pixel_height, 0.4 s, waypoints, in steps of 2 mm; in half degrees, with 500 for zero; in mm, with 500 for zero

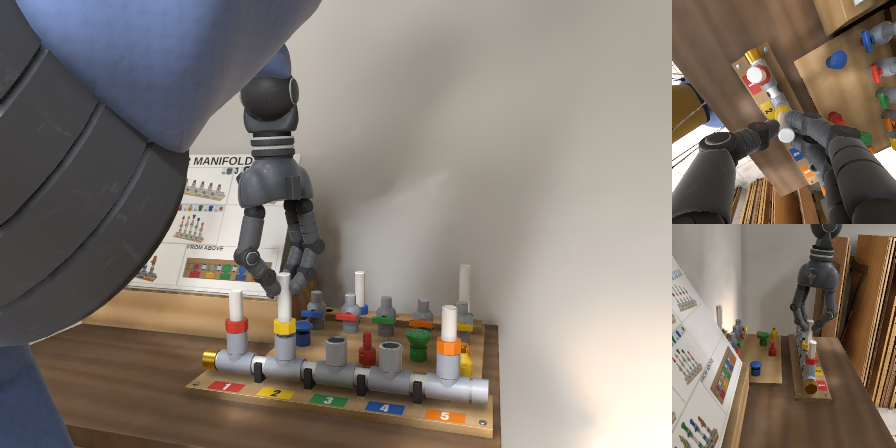R -79 182 728, 4 100 4, 76 -5 65, 5, tips 0 -16 175, 15 10 177, -15 13 177. Camera 1168, 0 14 99, 100 1 0

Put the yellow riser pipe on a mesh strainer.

R281281492500564503495t500517493i500486494m500487494
